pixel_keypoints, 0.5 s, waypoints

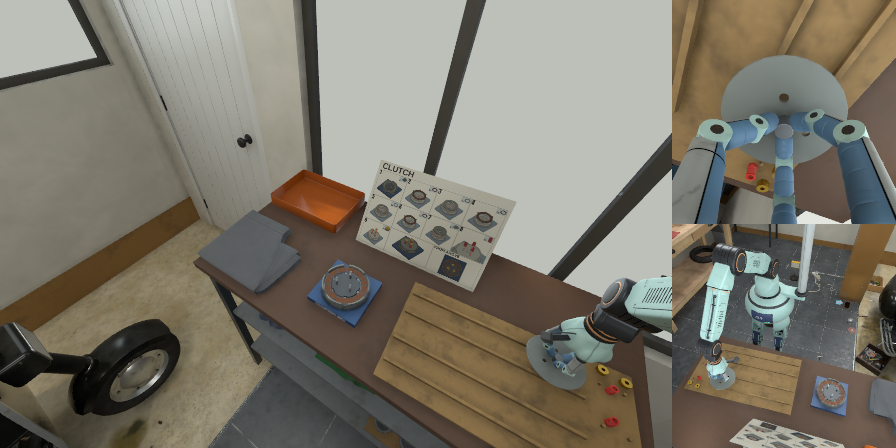R 536 322 682, 0 71 70, 50 -61 61, 12, tips 0 -15 145, 12 7 145, -12 7 145. Base. Camera 776, 0 -72 -70

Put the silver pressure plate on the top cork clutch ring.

R667604542645647542648638530t500510495i488493493m512493493 B500500500
